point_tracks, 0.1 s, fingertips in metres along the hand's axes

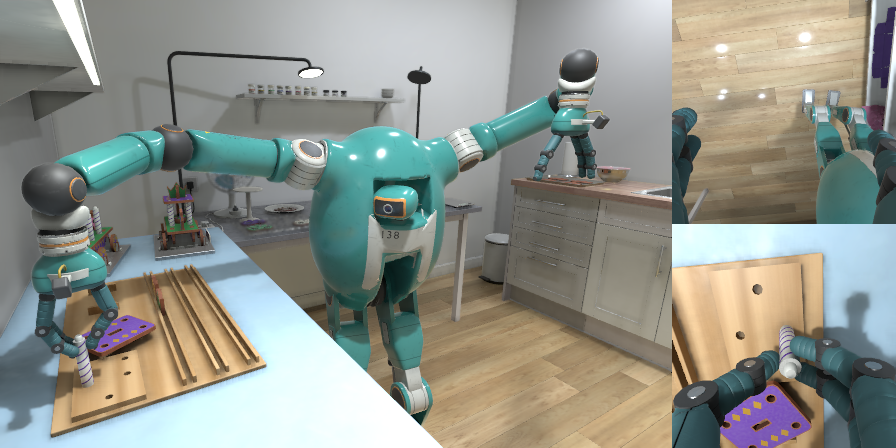R -386 179 602, 0 97 25, -87 12 -47, 7, tips 0 -11 145, 12 13 146, -12 14 146. L 531 -118 923, 0 97 25, -95 8 -31, 126, tips 0 75 145, 12 -74 147, -12 -74 147. Base. Camera 414, 0 -97 -25
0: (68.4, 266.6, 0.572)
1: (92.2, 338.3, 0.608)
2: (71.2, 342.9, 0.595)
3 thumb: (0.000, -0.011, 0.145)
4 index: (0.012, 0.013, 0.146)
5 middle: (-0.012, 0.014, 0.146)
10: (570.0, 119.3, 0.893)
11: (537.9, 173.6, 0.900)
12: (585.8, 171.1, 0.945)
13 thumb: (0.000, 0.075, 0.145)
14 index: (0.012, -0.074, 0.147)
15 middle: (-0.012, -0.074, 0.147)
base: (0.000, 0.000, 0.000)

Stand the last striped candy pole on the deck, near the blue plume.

0: (68.4, 263.9, 0.571)
1: (89.6, 336.5, 0.606)
2: (74.1, 339.9, 0.596)
3 thumb: (0.000, -0.008, 0.144)
4 index: (0.012, 0.010, 0.146)
5 middle: (-0.012, 0.012, 0.146)
10: (570.1, 119.3, 0.893)
11: (538.0, 173.7, 0.899)
12: (585.9, 171.3, 0.945)
